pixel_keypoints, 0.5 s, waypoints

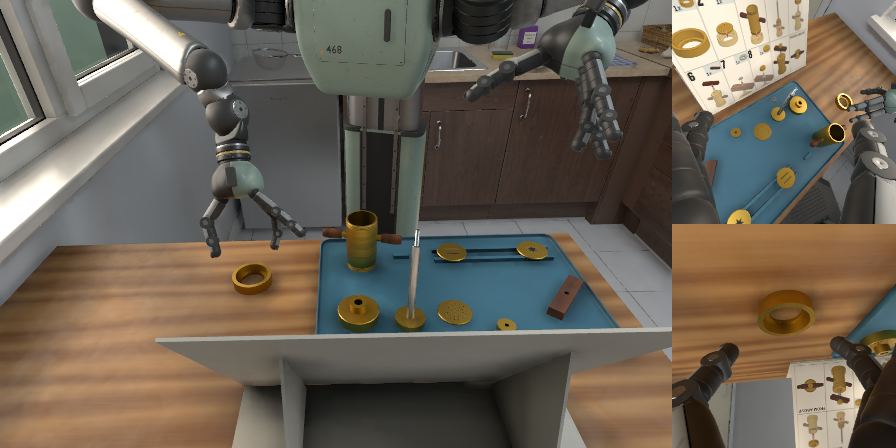R -162 37 752, 13 99 -1, 99 -13 4, 86, tips 0 -53 145, 23 101 130, 0 51 146, -23 101 130. L 246 -142 547, -61 79 -6, -73 -53 44, 126, tips 0 76 145, 23 -101 131, 0 -74 147, -23 -101 131. Base. Camera 505, -3 -84 -55

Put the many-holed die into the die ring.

R400430500381535500437524500t500500500i500501499m500500500r500501499 L712282510613323453686437611t500500500i500498498r500498498 B500500500
